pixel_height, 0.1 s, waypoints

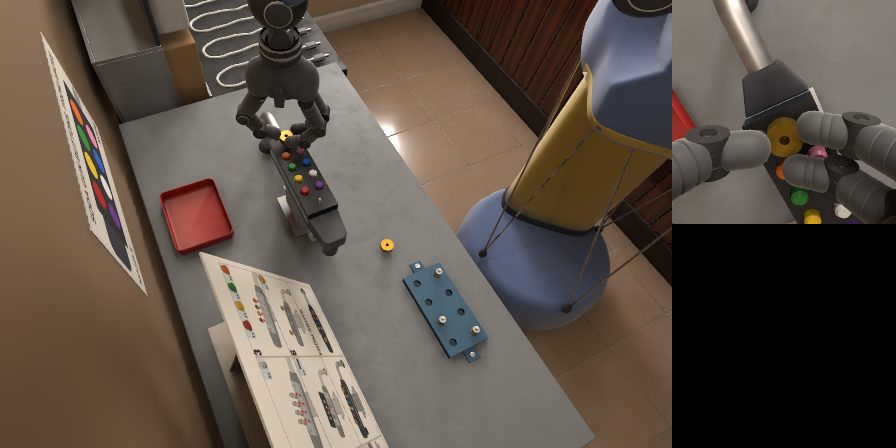R -55 611 529, 0 100 -1, 100 0 -5, 11, tips 0 -20 158, 15 17 161, -15 10 160. Base. Camera 769, 5 86 50, 100 -6 0

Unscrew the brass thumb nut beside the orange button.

R285136158500425500489t500506497i500492496m500496497 B500500500
